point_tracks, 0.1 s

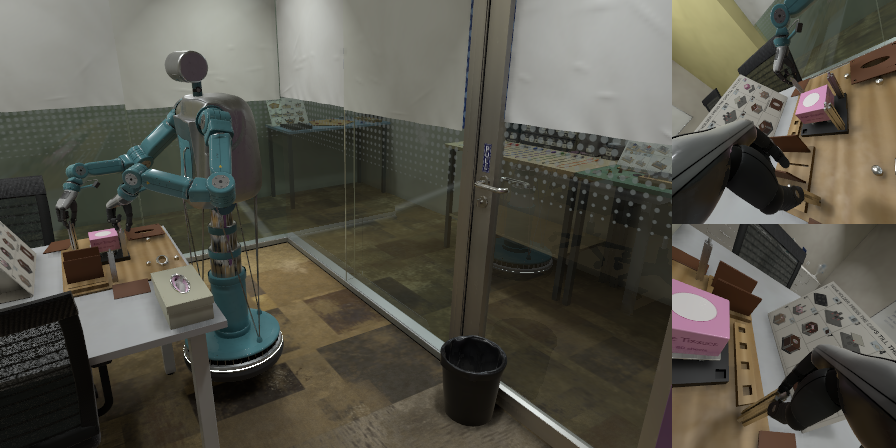R -1080 2 1955, 2 94 33, -26 32 -91, 3, tips 15 35 124, 16 61 125, 6 44 69. L -750 11 1687, 1 94 34, 96 8 -26, 17, tips 15 -24 124, 15 -70 125, 7 -44 74. Base. Camera 1517, -2 -94 -34
0: (63.2, 195.1, 1.915)
1: (71.2, 222.6, 1.965)
2: (67.0, 224.5, 1.944)
3: (0.015, 0.035, 0.124)
4: (0.016, 0.061, 0.125)
5: (0.006, 0.044, 0.069)
10: (115.4, 193.3, 1.647)
11: (125.7, 226.7, 1.683)
12: (116.6, 225.8, 1.692)
13: (0.015, -0.024, 0.124)
14: (0.015, -0.070, 0.125)
15: (0.007, -0.044, 0.074)
base: (0.000, 0.000, 0.000)

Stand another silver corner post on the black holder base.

0: (62.3, 189.7, 1.904)
1: (70.3, 217.7, 1.953)
2: (66.8, 219.2, 1.935)
3: (0.017, 0.053, 0.118)
4: (0.018, 0.044, 0.119)
5: (0.006, 0.044, 0.067)
13: (0.015, -0.025, 0.124)
14: (0.015, -0.069, 0.125)
